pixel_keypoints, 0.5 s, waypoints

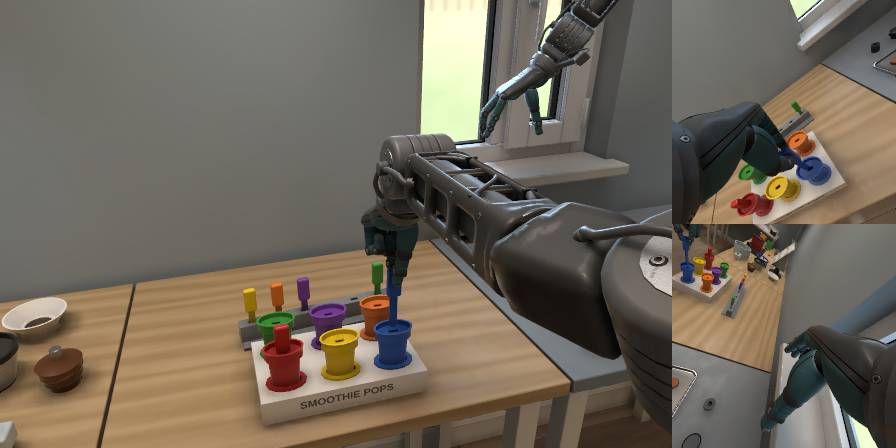R 396 -209 1132, 4 92 40, -100 3 2, 96, tips 15 -12 123, 21 106 124, 4 106 125, -13 107 122. L 85 72 743, 2 92 40, 25 38 -89, 2, tips 15 -33 124, 16 -55 126, 7 -45 63, -11 -43 56. Base. Camera 568, -4 -92 -40

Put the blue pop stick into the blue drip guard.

R680278500 L555462507558579509553571503t501491498i501510497m500500500r500500500 B500500500
